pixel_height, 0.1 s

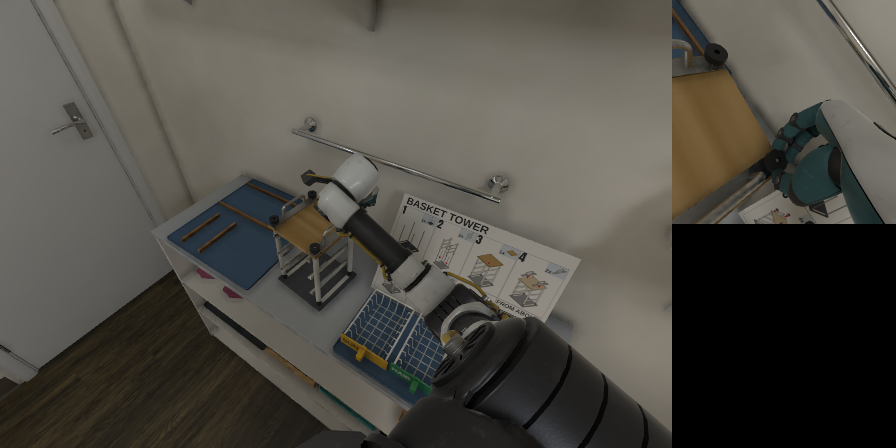R 44 533 598, 0 100 1, 18 -1 98, 14, tips 11 34 123, 24 64 124, 6 60 124, -10 43 56, -22 42 51. Base. Head -43 43. Camera 786, 0 68 73, 100 0 0

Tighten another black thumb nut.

R352215254499500500487t516523491i497489496m500492496r500500500l500500500 B500500500 E501499
